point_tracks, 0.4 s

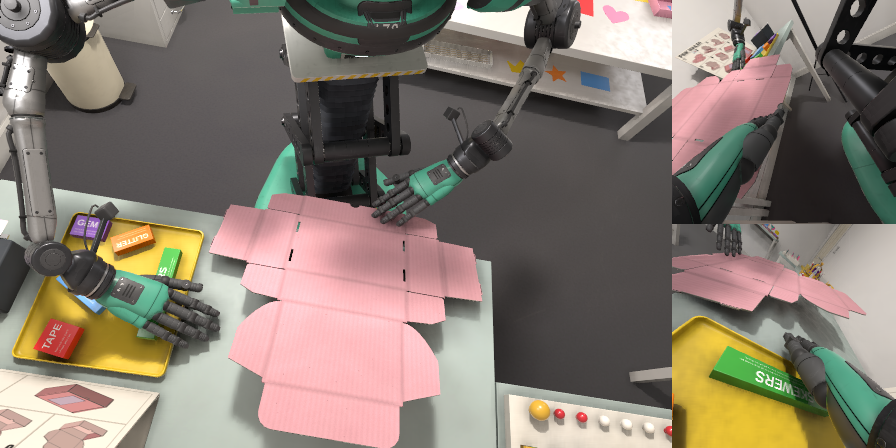R -308 153 759, 3 46 89, 95 26 -17, 30, tips 55 104 74, 27 144 97, 4 154 102, -18 145 97, -40 123 85. L 171 -54 941, -18 46 87, 89 -31 34, 28, tips 55 -103 74, 27 -140 101, 4 -154 102, -18 -146 96, -40 -123 85. Base. Camera 1524, 10 -42 -90
0: (138.3, 284.4, 0.652)
1: (156.2, 301.9, 0.763)
2: (180.1, 310.0, 0.754)
3: (0.055, 0.104, 0.074)
4: (0.027, 0.144, 0.097)
5: (0.004, 0.154, 0.102)
6: (-0.018, 0.145, 0.097)
7: (-0.040, 0.123, 0.085)
10: (429.4, 169.6, 0.836)
11: (418.3, 196.4, 0.949)
12: (400.9, 202.6, 0.933)
13: (0.055, -0.103, 0.074)
14: (0.027, -0.140, 0.101)
15: (0.004, -0.154, 0.102)
16: (-0.018, -0.146, 0.096)
17: (-0.040, -0.123, 0.085)
base: (0.000, 0.000, 0.000)

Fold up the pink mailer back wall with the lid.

0: (168.1, 293.5, 0.665)
1: (186.9, 311.4, 0.775)
2: (209.7, 318.6, 0.763)
4: (0.027, 0.143, 0.097)
10: (428.8, 170.5, 0.839)
11: (418.0, 197.1, 0.952)
12: (400.6, 203.3, 0.936)
13: (0.055, -0.104, 0.074)
14: (0.027, -0.143, 0.097)
15: (0.005, -0.153, 0.102)
16: (-0.018, -0.146, 0.097)
